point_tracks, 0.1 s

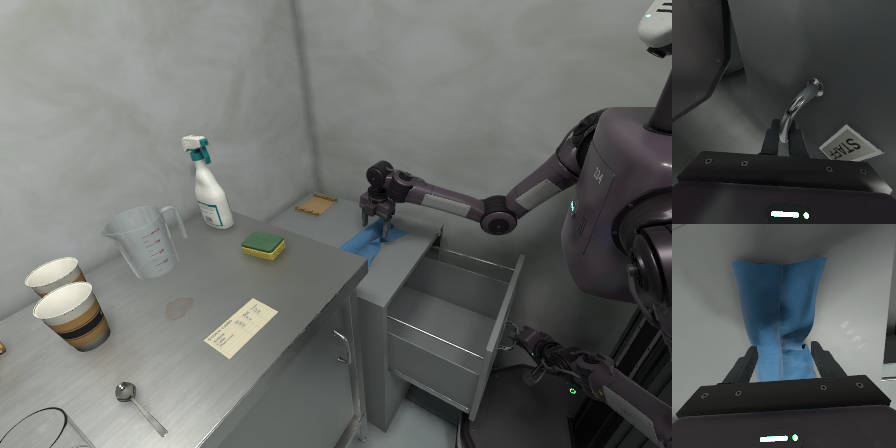R 133 14 1115, 0 79 61, 74 41 -54, 76. L 543 346 992, -10 6 99, -64 -77 -2, 12. Base. Camera 1401, -9 -84 -54
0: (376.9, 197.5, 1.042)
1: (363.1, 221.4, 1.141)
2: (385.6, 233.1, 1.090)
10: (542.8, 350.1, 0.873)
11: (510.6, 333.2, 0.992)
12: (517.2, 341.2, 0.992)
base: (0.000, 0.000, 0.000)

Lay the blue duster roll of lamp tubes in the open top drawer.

0: (388.3, 196.1, 1.048)
1: (374.0, 219.3, 1.148)
2: (395.7, 231.5, 1.097)
10: (542.5, 350.7, 0.873)
11: (511.8, 335.2, 0.992)
12: (516.0, 340.2, 0.992)
